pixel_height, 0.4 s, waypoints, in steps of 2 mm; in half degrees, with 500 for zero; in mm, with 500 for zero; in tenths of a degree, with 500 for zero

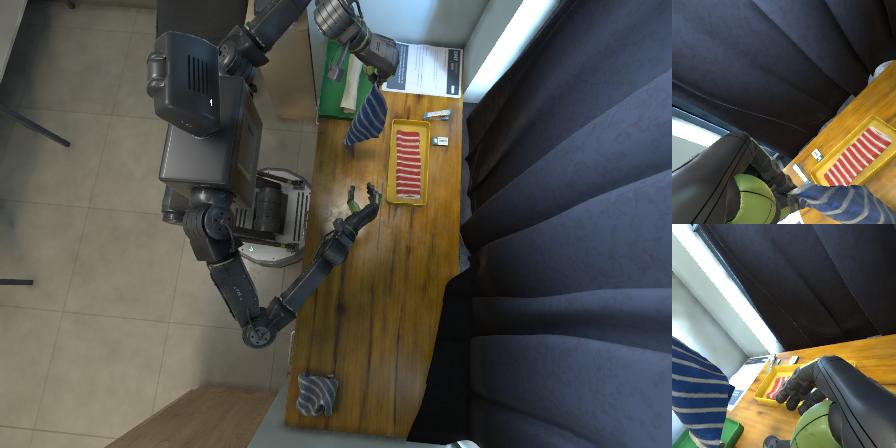R 75 981 307, -11 34 94, 99 0 11, 35, tips 15 22 124, 21 71 125, 4 72 125, -13 73 122, -27 74 109. L 103 750 517, 3 99 14, -98 1 17, 0, tips 15 -39 125, 20 -50 125, 4 -47 125, -12 -47 122, -28 -49 109. Base. Camera 1922, 0 98 20, 100 0 0

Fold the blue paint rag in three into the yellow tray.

R364185473502493500501t500500500i500500500m500501500r500499500l500500500 L377079586500521500500t503474489i499514494m501506497r500500500l500500500 B500500500
